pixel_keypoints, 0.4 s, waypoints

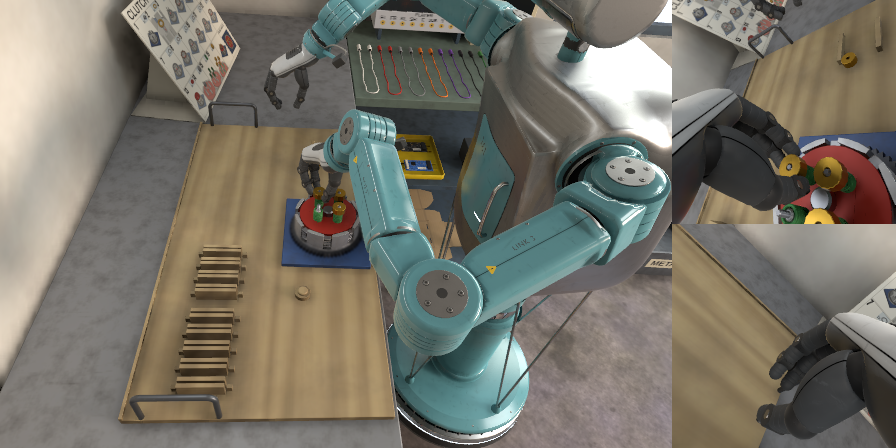R -112 -282 1070, -8 69 72, -100 -3 -9, 26, tips 15 26 125, 24 68 125, 6 67 125. L -31 -62 882, -9 69 71, 67 57 -48, 18, tips 15 -31 125, 24 -64 125, 7 -63 125. Base. Camera 1552, 8 -69 -72

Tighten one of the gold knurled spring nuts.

R451244500462318500440317500t500500500i500500500m500501500 L487373500481455502483444499t501486496i499506498m500507498 B500500500
